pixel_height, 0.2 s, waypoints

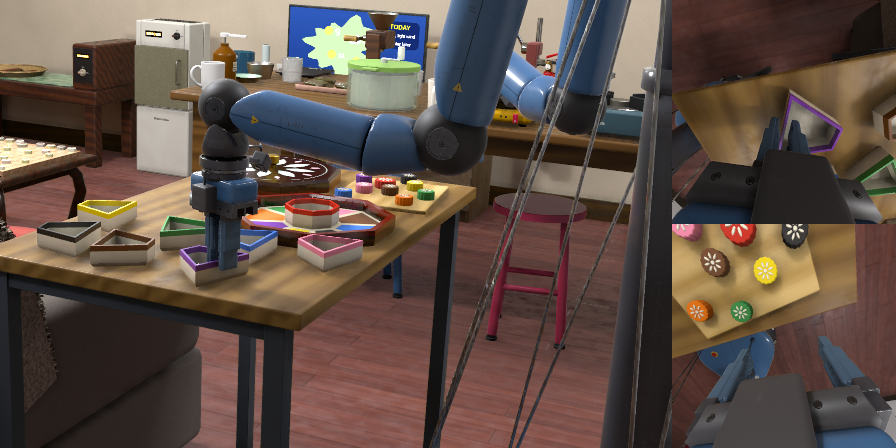R 278 393 1990, 0 100 0, 50 0 87, 94. L -143 445 1422, 0 100 0, -72 0 69, 16. Base. Camera 480, 1 26 97, 100 -5 0

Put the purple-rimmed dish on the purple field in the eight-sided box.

R466158087 L221258034500500500493
